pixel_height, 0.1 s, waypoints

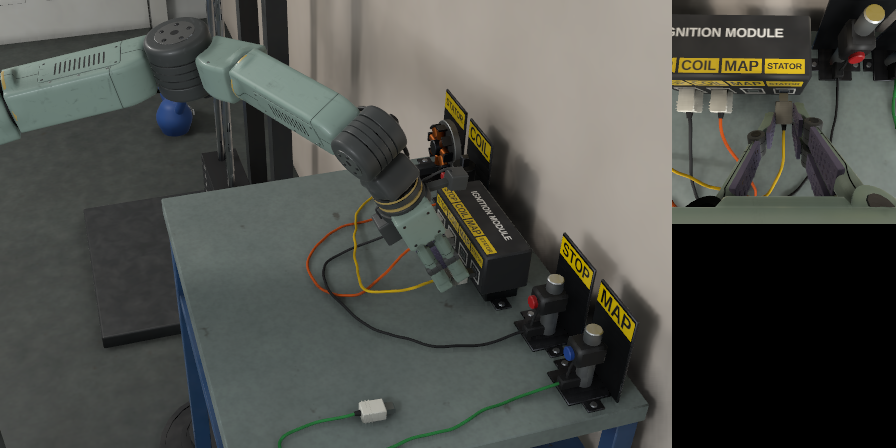R 152 814 1010, 45 88 14, 29 0 -96, 21. Camera 883, 0 59 81, 100 0 0

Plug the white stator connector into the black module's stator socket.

R456265067500500500480
